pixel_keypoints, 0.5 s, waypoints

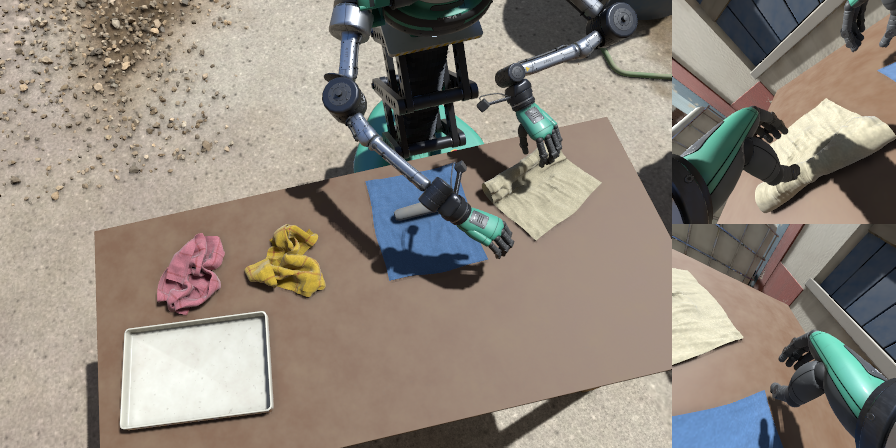R 387 41 1350, 34 50 79, 84 22 -50, 36, tips 15 21 124, 21 72 125, 4 72 126, -13 72 122, -27 75 109. L 524 -179 1442, 26 67 70, -45 -56 70, 52, tips 15 -13 125, 21 -80 126, 4 -81 125, -12 -81 121, -27 -83 109. Base. Camera 2154, -7 -42 -91

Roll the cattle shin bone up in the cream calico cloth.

R714454513689479518711496526t500500500i500500500m500500500r500500500l500500500 L760379477736403487752431504t500500500i500499499m500499500r500499500l499500499 B500500500
